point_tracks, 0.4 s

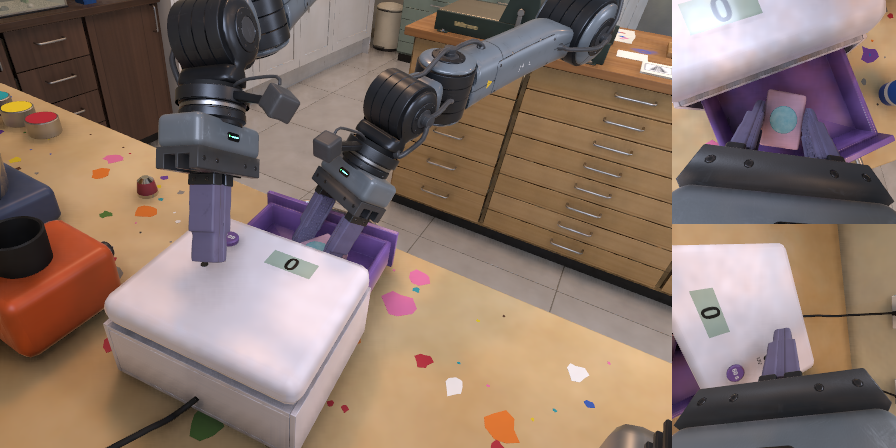R -123 25 458, -3 100 0, -41 -1 -91, 0. L -26 31 618, -49 83 25, -56 -53 64, 49. Camera 454, 7 -80 -60
0: (211.4, 124.7, 0.458)
1: (214.8, 248.2, 0.467)
2: (201.3, 248.9, 0.449)
10: (361.7, 167.7, 0.587)
11: (301.6, 232.6, 0.640)
12: (329.5, 262.0, 0.596)

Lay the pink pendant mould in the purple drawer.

0: (210.9, 124.4, 0.458)
1: (214.3, 248.0, 0.467)
2: (200.8, 248.7, 0.449)
10: (360.4, 181.1, 0.598)
11: (298.6, 240.7, 0.656)
12: (332.0, 277.0, 0.602)
